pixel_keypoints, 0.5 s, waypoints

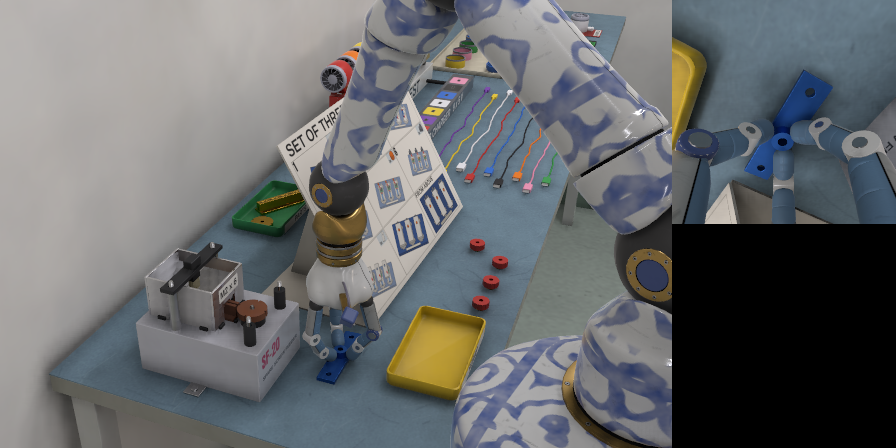R 5 171 1117, 1 87 49, -92 -18 34, 17, tips 0 -18 146, 13 7 145, -15 8 145. Base. Camera 714, 0 -87 -49

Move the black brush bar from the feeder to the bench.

R491435437507566434476549446t500496500i507504501m495503501 B500500500
